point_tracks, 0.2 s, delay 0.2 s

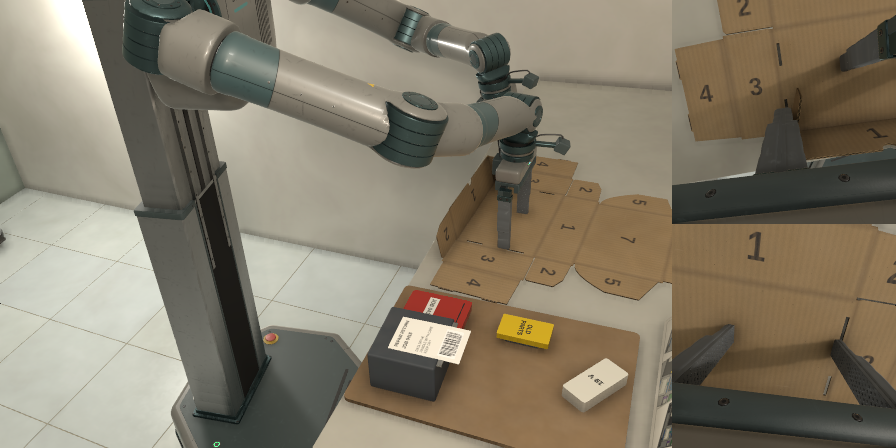R 375 2 1423, 10 83 55, -47 53 -70, 128. L 396 -142 1542, 28 85 45, -48 53 -70, 0. Base. Camera 843, -10 -83 -55
0: (515.1, 174.5, 1.357)
1: (522.3, 205.9, 1.475)
2: (502.2, 243.0, 1.371)
10: (499.3, 112.6, 1.488)
11: (506.8, 162.9, 1.535)
12: (509.4, 158.9, 1.549)
base: (0.000, 0.000, 0.000)

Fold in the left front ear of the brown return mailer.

0: (513.1, 178.4, 1.362)
1: (519.9, 209.2, 1.481)
2: (500.3, 246.6, 1.376)
10: (482.1, 125.0, 1.470)
11: (490.2, 175.6, 1.517)
12: (493.1, 171.4, 1.531)
base: (0.000, 0.000, -0.001)
